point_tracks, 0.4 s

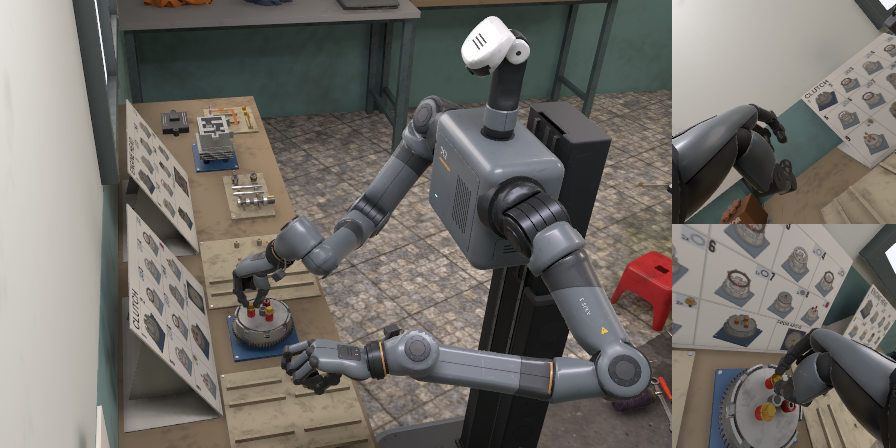R -186 170 1643, -5 84 54, -92 -25 30, 0, tips 16 35 123, 24 57 124, 6 45 64, -14 43 56. L -70 276 1308, -68 63 37, 73 54 42, 13, tips 17 -26 108, 26 -67 110, 6 -44 75, -13 -40 67. Base. Camera 1154, 4 -83 -55
0: (249.8, 255.7, 1.578)
1: (254.6, 301.3, 1.640)
2: (246.6, 298.8, 1.646)
3: (0.016, 0.035, 0.123)
4: (0.024, 0.057, 0.124)
5: (0.006, 0.045, 0.064)
6: (-0.014, 0.043, 0.056)
10: (341.8, 340.8, 1.264)
11: (302.0, 384.2, 1.315)
12: (287.8, 375.7, 1.301)
13: (0.017, -0.026, 0.108)
14: (0.026, -0.067, 0.110)
15: (0.006, -0.044, 0.075)
16: (-0.013, -0.040, 0.067)
base: (0.000, 0.000, 0.000)

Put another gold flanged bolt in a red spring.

0: (249.7, 256.3, 1.578)
1: (256.5, 302.4, 1.639)
2: (244.9, 298.9, 1.648)
3: (0.016, 0.027, 0.123)
4: (0.026, 0.065, 0.124)
5: (0.006, 0.045, 0.066)
6: (-0.014, 0.042, 0.058)
10: (341.7, 341.0, 1.264)
11: (301.9, 384.4, 1.315)
12: (287.7, 375.8, 1.301)
14: (0.026, -0.067, 0.109)
16: (-0.013, -0.040, 0.066)
